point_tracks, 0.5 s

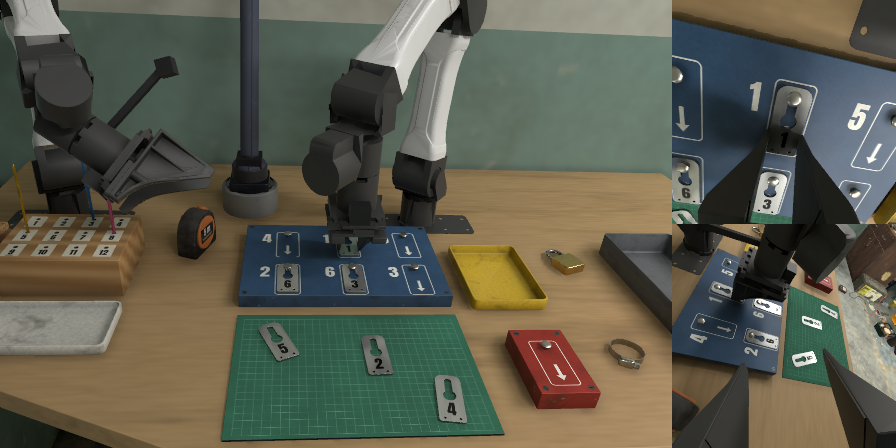R -173 -64 727, 81 56 17, 27 -10 -96, 75. L 20 30 873, -5 87 49, 100 1 10, 29. Camera 478, 5 -88 -48
0: (122.0, 119.3, 0.707)
1: (201.1, 180.2, 0.773)
2: (204.0, 166.5, 0.681)
10: (353.2, 172.3, 0.814)
11: (363.2, 242.4, 0.876)
12: (332.2, 242.2, 0.871)

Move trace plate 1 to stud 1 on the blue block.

10: (353.3, 172.1, 0.815)
11: (368.1, 242.1, 0.877)
12: (327.6, 241.9, 0.871)
